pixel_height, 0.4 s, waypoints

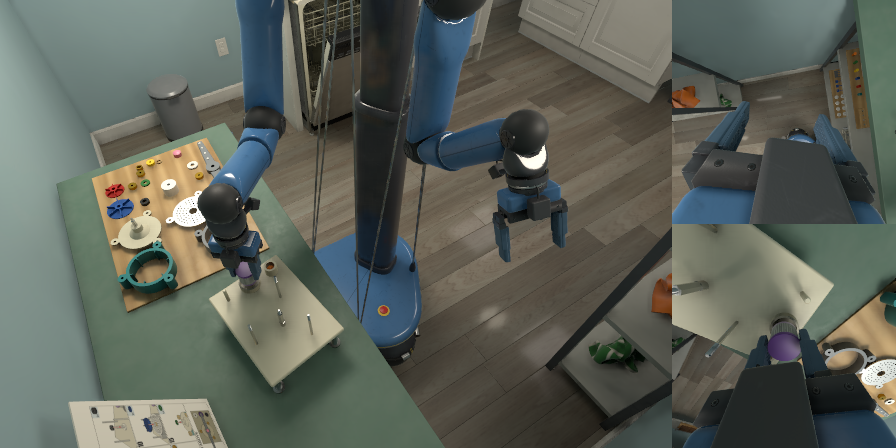R -232 793 518, 0 100 0, -98 0 17, 42. L 344 663 474, 22 88 -42, -97 15 -19, 94. Base. Camera 930, -3 78 63, 100 4 0

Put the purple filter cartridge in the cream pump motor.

R245271133500500500492 L531245267 B500500500
